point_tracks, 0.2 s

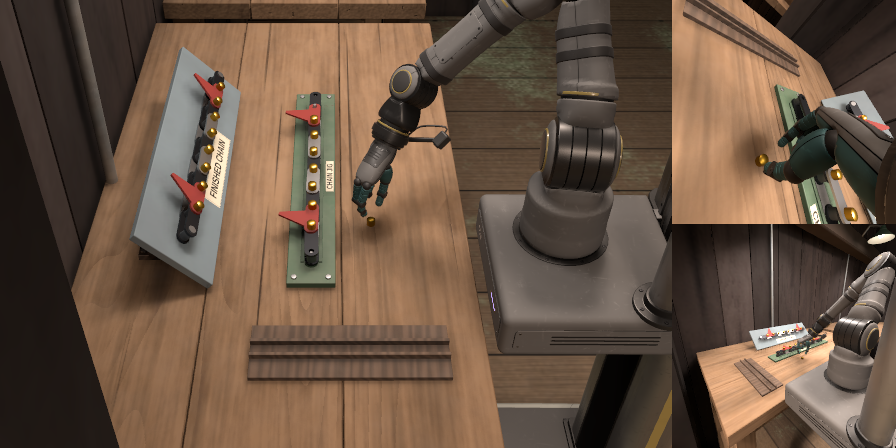R 61 -31 1435, 0 74 68, -71 48 -52, 15, tips 12 20 105, 13 59 105, 6 36 62. Base. Camera 984, 0 -74 -67
0: (373.1, 149.5, 1.354)
1: (377.4, 200.3, 1.444)
2: (363.7, 209.6, 1.426)
3: (0.012, 0.020, 0.105)
4: (0.013, 0.059, 0.105)
5: (0.006, 0.036, 0.062)
base: (0.000, 0.000, 0.000)

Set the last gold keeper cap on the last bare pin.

0: (372.6, 155.7, 1.362)
1: (376.9, 205.8, 1.452)
2: (363.3, 215.1, 1.434)
3: (0.013, 0.020, 0.104)
4: (0.013, 0.058, 0.105)
